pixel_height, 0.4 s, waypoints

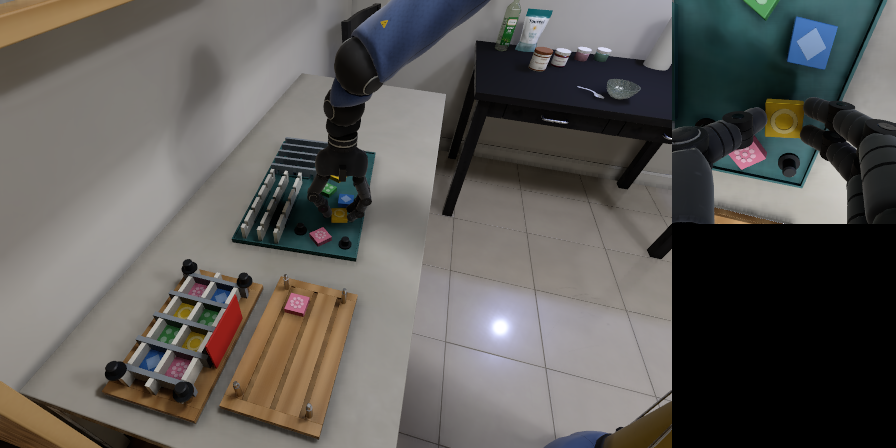R 25 577 636, 0 100 -1, 100 0 3, 34, tips 0 -28 176, 15 28 178, -15 28 178. Base. Camera 623, 2 70 71, 100 -3 0

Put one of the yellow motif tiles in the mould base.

R331216081500500501486t500510497i500492498m500492498 B500500500
